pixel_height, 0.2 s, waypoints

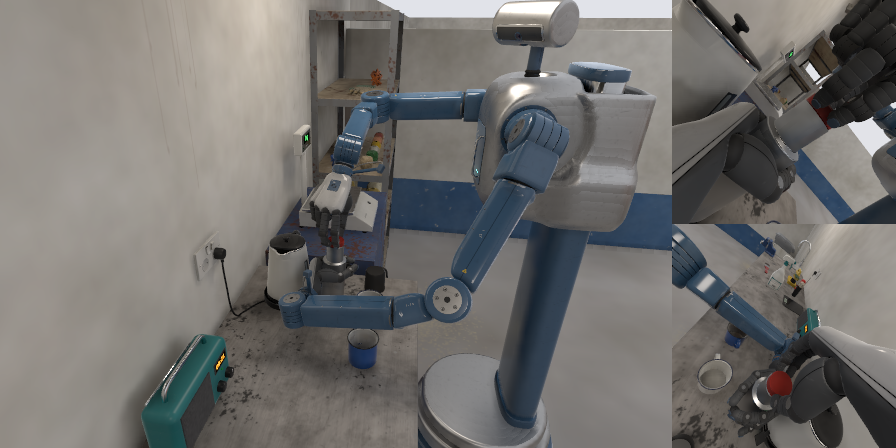R 5 606 1149, -1 100 1, -41 1 -91, 43, tips 19 36 177, 35 99 179, 8 101 178, -14 58 85, -30 57 77. L 54 725 1181, 91 2 42, 42 4 -91, 1, tips 23 -46 170, 30 -74 174, 6 -64 170, -16 -68 170, -39 -116 156. Camera 869, 0 44 90, 100 0 0

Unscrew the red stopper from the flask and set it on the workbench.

R336236262499472499485t502529492i497483496m500485495r499501496l500501497 L351264142501500499499t502471491i497524489m500501499r500502499l500499500
